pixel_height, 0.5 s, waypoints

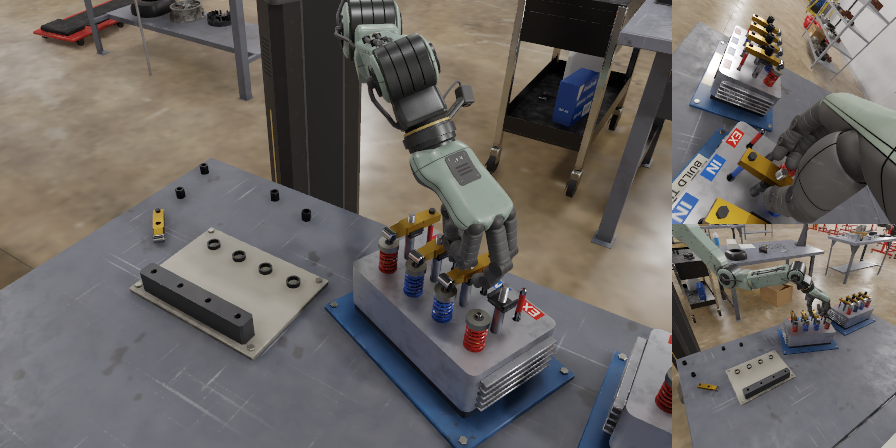R 173 519 595, 3 100 -3, 56 -4 -82, 32, tips 20 31 149, 31 82 150, 8 82 150, -13 48 77. Base. Camera 703, 0 61 79, 100 1 0

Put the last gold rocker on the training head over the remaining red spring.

R451231221500511500499t500500500i500500500m500500500r500500502 B500500500
